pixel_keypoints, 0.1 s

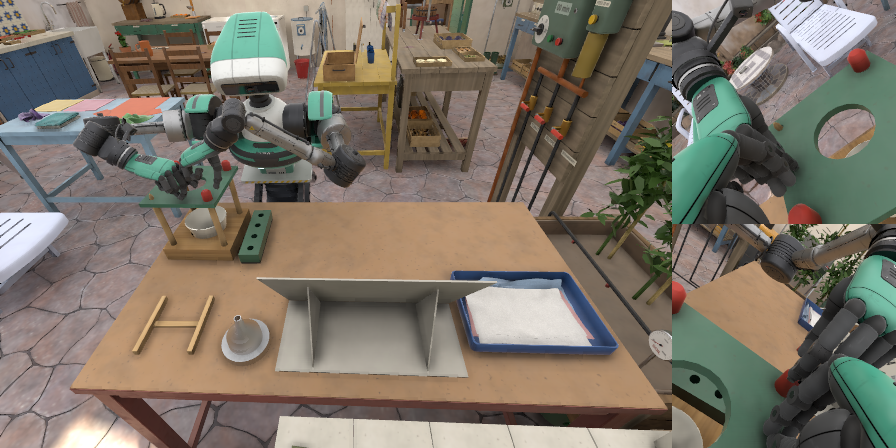R -418 -81 852, 24 74 63, 97 -16 -19, 0, tips 15 41 124, 23 50 125, 5 49 125, -10 42 61, -22 40 55. L -345 -108 832, -8 77 63, 100 9 2, 41, tips 15 -18 125, 24 -76 126, 10 -72 125, -10 -40 66, -22 -39 59. Base. Camera 696, -3 -77 -63

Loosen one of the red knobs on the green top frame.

R321392506344452503350450504t501504499i500498499m501500500r500500500l501500501 L358378494381442497354440495t500500500i500500500m496495500r500500500l500500500 B500500500
